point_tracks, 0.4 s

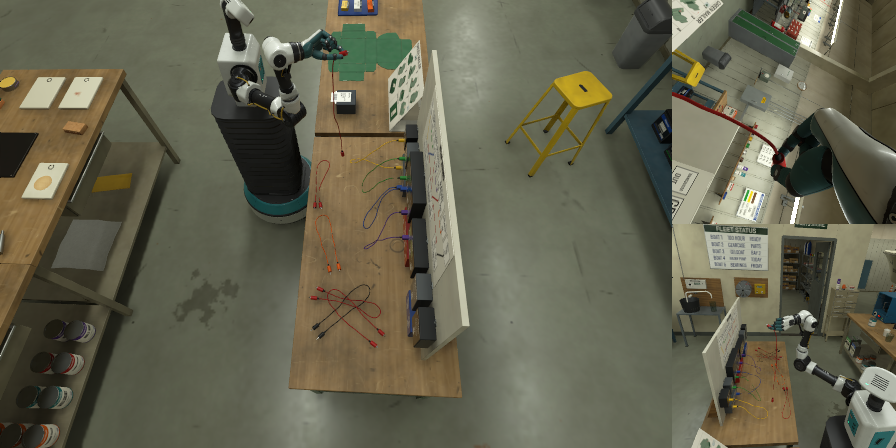R 16 -595 1257, 96 29 0, 28 -90 34, 3, tips 15 35 124, 16 60 125, 7 45 62, -10 43 56, -22 42 51. Base. Camera 1562, -5 -47 -88
0: (306.8, 42.6, 1.258)
1: (338.7, 55.0, 1.254)
2: (340.4, 50.3, 1.261)
3: (0.015, 0.035, 0.124)
4: (0.016, 0.060, 0.125)
5: (0.007, 0.045, 0.062)
6: (-0.010, 0.043, 0.056)
7: (-0.022, 0.042, 0.051)
base: (0.000, 0.000, 0.000)

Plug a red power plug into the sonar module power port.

0: (306.9, 42.2, 1.258)
1: (338.9, 54.4, 1.254)
2: (340.4, 50.2, 1.261)
3: (0.019, 0.067, 0.109)
4: (0.023, 0.027, 0.107)
6: (-0.011, 0.043, 0.056)
base: (-0.001, -0.008, 0.007)
